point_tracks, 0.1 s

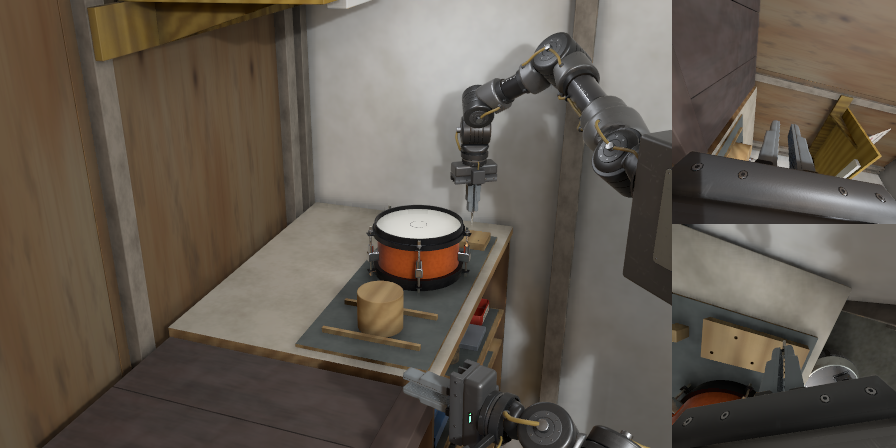R 359 -47 1938, 4 92 39, 99 -9 11, 4. L 112 229 1064, -78 -21 60, -5 -92 -38, 14. Camera 821, -3 -92 -39
0: (473.2, 161.9, 1.891)
1: (466.9, 205.7, 1.937)
2: (475.9, 204.9, 1.940)
10: (487.1, 411.4, 0.993)
11: (412.5, 371.7, 1.058)
12: (412.6, 391.2, 1.071)

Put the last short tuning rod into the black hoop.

0: (469.4, 147.5, 1.856)
1: (463.8, 192.2, 1.903)
2: (471.6, 191.8, 1.904)
10: (487.3, 411.7, 0.992)
11: (412.6, 372.0, 1.057)
12: (412.8, 391.5, 1.070)
